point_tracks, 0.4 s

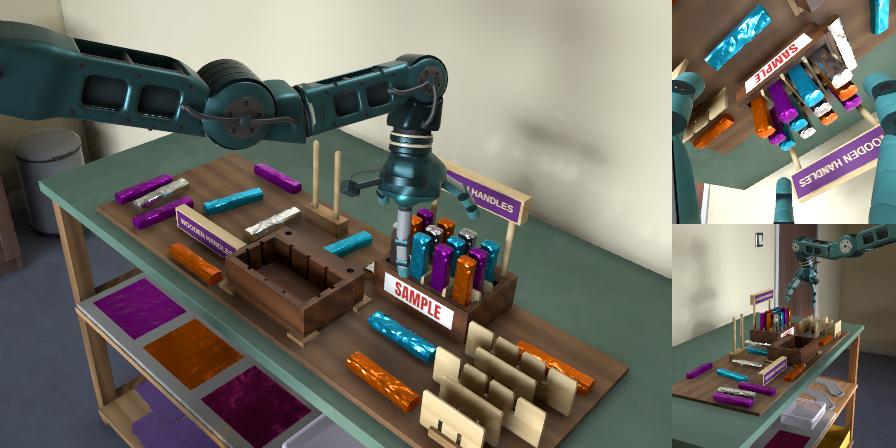R 129 2 1120, 19 62 76, 34 -77 54, 148, tips 0 -84 153, 73 42 153, -73 42 153. Base. Camera 834, 2 -84 -55
0: (410.5, 171.5, 1.029)
1: (403.1, 267.5, 1.075)
2: (433.4, 184.0, 1.166)
3: (0.000, -0.084, 0.153)
4: (0.073, 0.042, 0.153)
5: (-0.073, 0.042, 0.153)
base: (0.000, 0.000, 0.000)

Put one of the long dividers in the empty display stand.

0: (410.5, 172.0, 1.028)
1: (403.2, 268.0, 1.074)
2: (433.5, 184.4, 1.165)
base: (0.031, -0.001, -0.051)
